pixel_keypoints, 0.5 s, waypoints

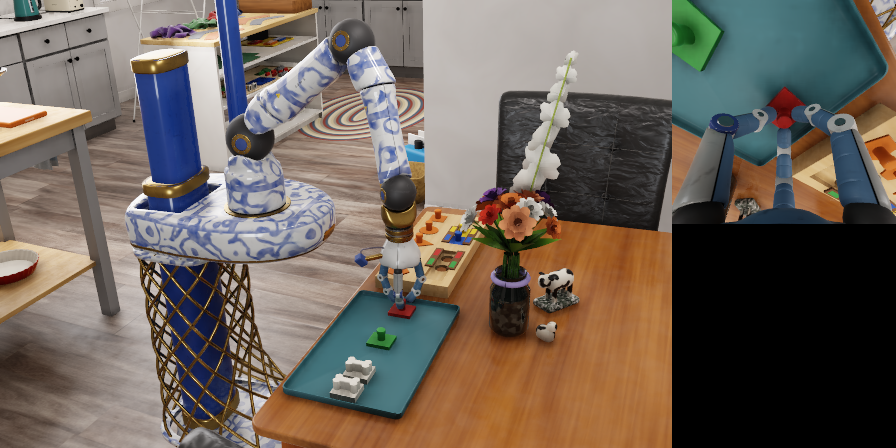R 143 163 1656, 6 91 41, 19 -42 89, 22, tips 0 -19 146, 17 9 146, -16 10 146. Base. Camera 1604, -6 -91 -41

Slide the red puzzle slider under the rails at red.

R562534500563610505564604494t500512496i486492493m515491493 B500500500
